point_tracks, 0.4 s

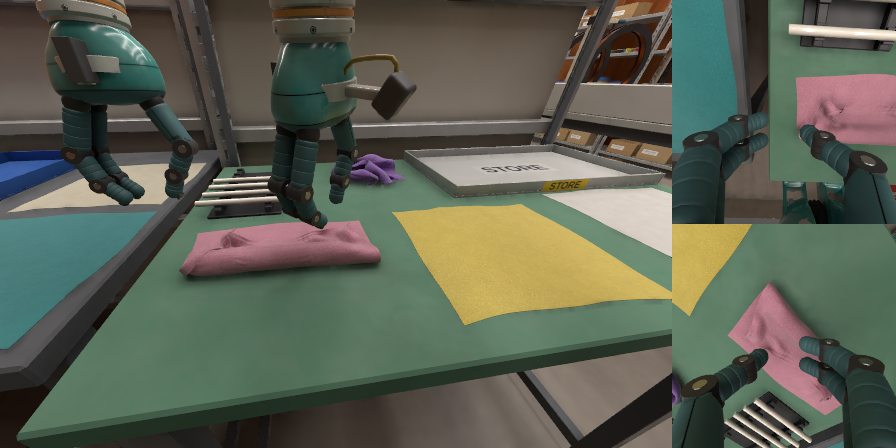R -14 -26 275, 2 78 63, -56 53 -64, 30, tips 0 -24 146, 12 23 147, -12 23 146. L -217 -43 280, 2 90 43, 99 -8 12, 30, tips 0 24 146, 12 -23 147, -12 -23 146. Base. Head -9 31. Camera 201, 0 -85 -52
0: (316.2, 79.9, 0.200)
1: (335.5, 191.0, 0.291)
2: (309.3, 211.5, 0.259)
3: (0.000, -0.024, 0.146)
4: (0.012, 0.023, 0.147)
5: (-0.012, 0.023, 0.146)
10: (104.1, 63.2, 0.228)
11: (172.2, 184.4, 0.283)
12: (125.2, 187.0, 0.277)
13: (0.000, 0.024, 0.146)
14: (0.012, -0.023, 0.147)
15: (-0.012, -0.023, 0.146)
base: (0.000, 0.000, 0.000)
head: (-0.149, 0.549)

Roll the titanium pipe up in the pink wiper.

0: (301.1, 85.5, 0.188)
1: (317.6, 192.2, 0.288)
2: (299.0, 218.5, 0.254)
3: (0.000, -0.024, 0.145)
4: (0.012, 0.023, 0.146)
10: (92.2, 59.4, 0.228)
11: (164.3, 180.5, 0.286)
12: (117.6, 183.2, 0.280)
13: (0.000, 0.024, 0.145)
